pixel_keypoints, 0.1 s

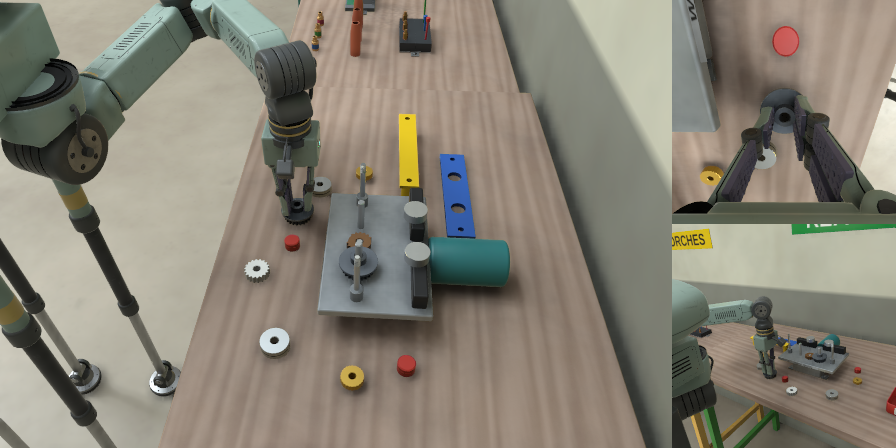R -66 -41 933, 2 70 71, -100 -4 6, 21. Base. Camera 670, -1 -71 -71

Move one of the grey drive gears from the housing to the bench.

R455379501476464500445462501 B500500500
